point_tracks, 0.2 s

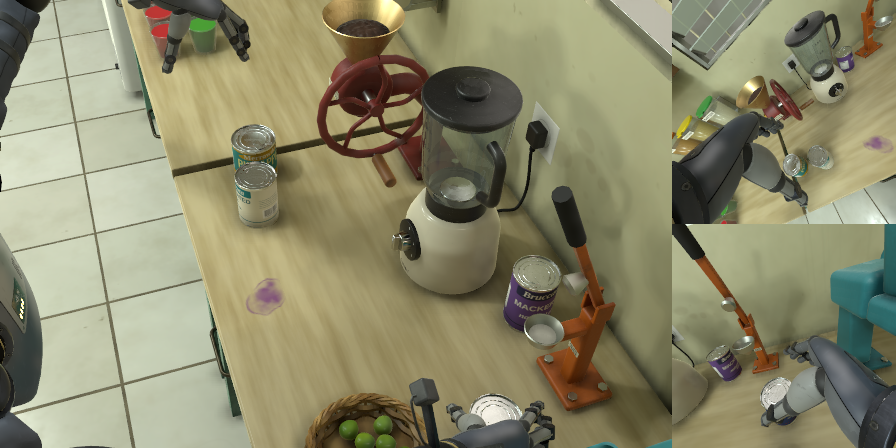R 209 245 1058, 14 -14 98, 99 -2 -15, 96, tips 15 -9 124, 21 102 125, 4 103 125, -13 103 122, -28 101 104. L -199 -252 1234, 0 70 71, -95 23 -23, 96, tips 15 12 123, 21 -106 124, 4 -106 125, -13 -107 122, -28 -104 102. Camera 1076, 0 -70 -71
0: (500.2, 448.4, 0.940)
1: (450.2, 409.8, 1.066)
2: (540.5, 411.4, 1.049)
3: (0.015, -0.009, 0.124)
4: (0.021, 0.102, 0.125)
5: (0.004, 0.103, 0.125)
6: (-0.013, 0.103, 0.122)
7: (-0.028, 0.101, 0.104)
10: (195.3, -13.3, 1.149)
11: (167.0, 65.1, 1.221)
12: (241.8, 51.4, 1.247)
13: (0.015, 0.012, 0.123)
14: (0.021, -0.106, 0.124)
15: (0.004, -0.106, 0.125)
16: (-0.013, -0.107, 0.122)
17: (-0.028, -0.104, 0.102)

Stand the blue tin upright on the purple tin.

0: (500.7, 460.2, 0.956)
1: (452.6, 417.5, 1.082)
2: (541.6, 420.0, 1.063)
4: (0.021, 0.102, 0.126)
10: (195.3, -13.4, 1.149)
11: (167.0, 65.0, 1.221)
12: (241.8, 51.3, 1.248)
